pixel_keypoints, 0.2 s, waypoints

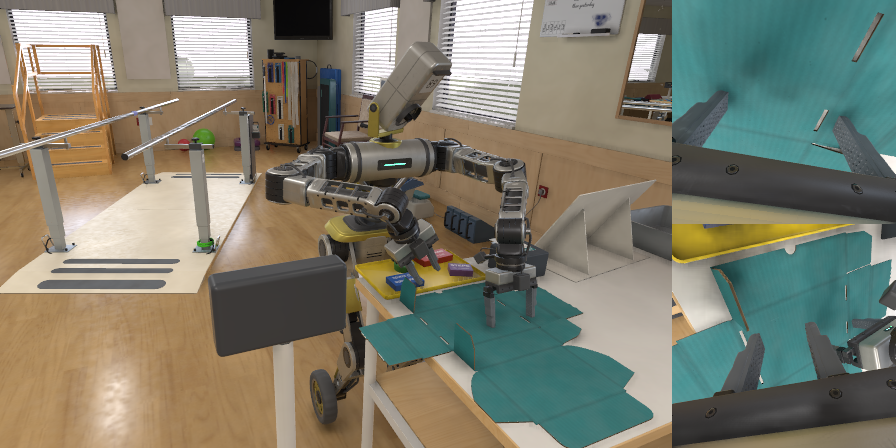R 216 115 1081, 46 75 48, 80 -58 13, 44. L 418 221 1082, 7 98 16, 92 -13 37, 110. Base. Camera 1399, 1 -94 -35

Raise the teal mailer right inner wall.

R558526461565597463592567465 L671569503693632504649650502
